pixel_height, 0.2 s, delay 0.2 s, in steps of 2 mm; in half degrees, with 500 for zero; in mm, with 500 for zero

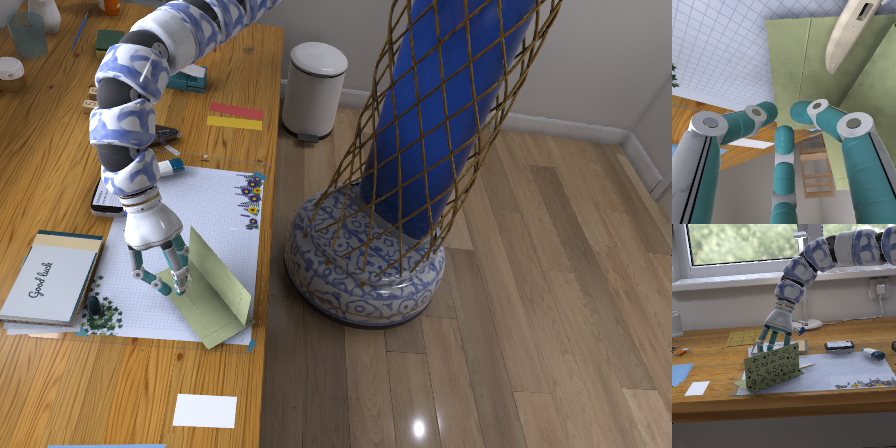R -127 788 576, 37 86 -34, 92 -30 23, 14, tips 0 -15 147, 13 7 147, -12 8 146. Camera 1583, 14 71 69, 98 -19 0

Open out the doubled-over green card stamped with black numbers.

R187284392504500496501t500500501i500501501m500500500
